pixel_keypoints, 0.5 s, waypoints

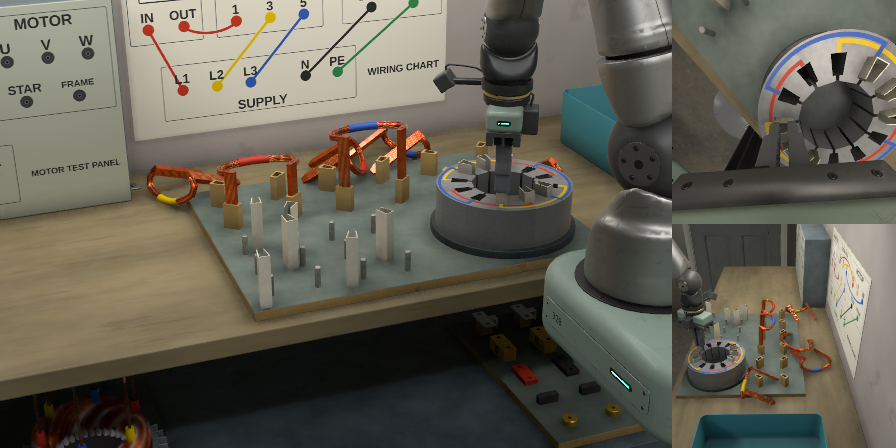R 236 -60 1585, 2 91 41, 19 -41 89, 8. Base. Camera 1532, -2 -91 -42

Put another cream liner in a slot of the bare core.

R627302475624436469625416483
